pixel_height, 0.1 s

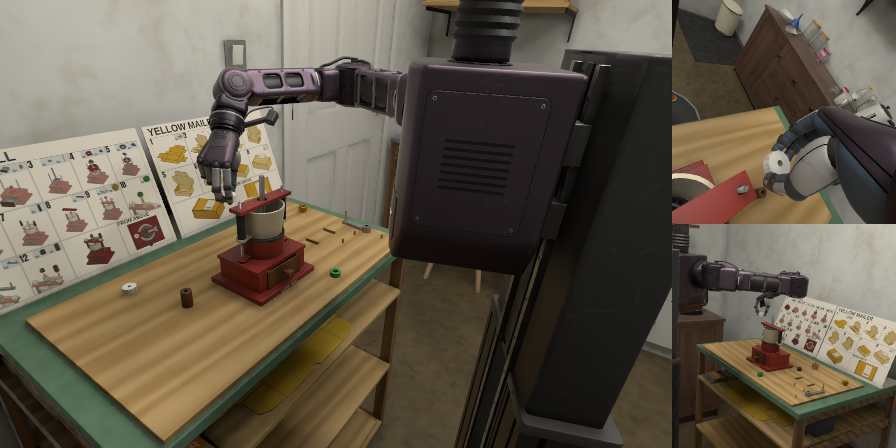R -187 282 693, -1 100 0, -8 -1 -100, 19, tips 13 21 104, 20 54 105, 5 53 105, -9 35 47, -18 35 43. Base. Camera 523, 2 43 90, 100 -5 0

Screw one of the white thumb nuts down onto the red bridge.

R234186251500500499485t501512497i499493498m500496499r500500500l500500500 B500500500
